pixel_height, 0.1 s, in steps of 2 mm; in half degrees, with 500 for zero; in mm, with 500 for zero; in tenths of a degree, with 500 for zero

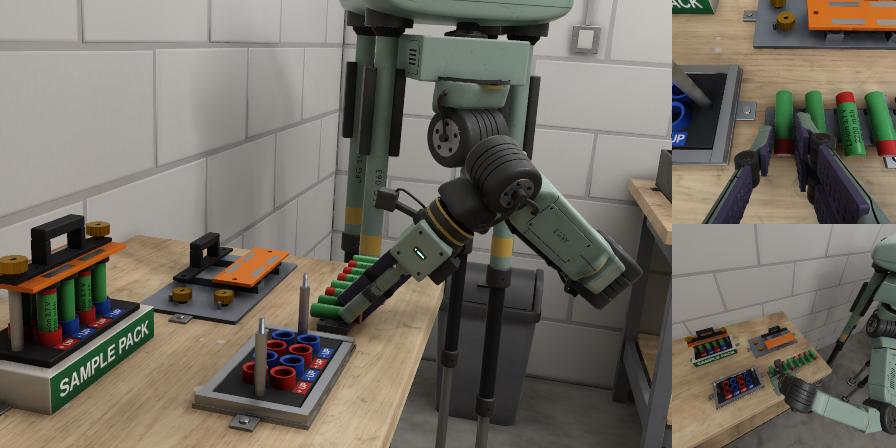R 45 330 871, -64 75 17, 25 0 97, 20. Base. Camera 1165, 1 25 97, 100 -6 0

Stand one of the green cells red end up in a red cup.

R355304417500500500492 B500500500
